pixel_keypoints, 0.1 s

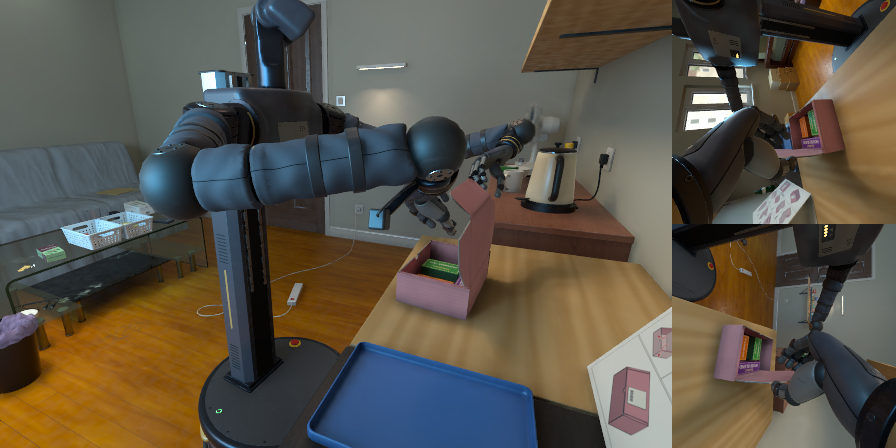R 180 1 596, 61 58 54, -40 -35 84, 29, tips 15 25 124, 21 68 126, 4 68 125, -13 69 122, -28 71 109. L 402 -83 910, -7 90 -43, 100 5 -5, 28, tips 15 -25 124, 21 -69 125, 4 -68 125, -12 -69 121, -27 -71 109. Base. Camera 1154, -1 -95 -31

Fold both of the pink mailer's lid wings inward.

R577460469621526489596512491t500500500i500501500m500500500r500501500l500500500 L650399497664454488642452495t500500500i500500500r500500500l500500500 B500500500
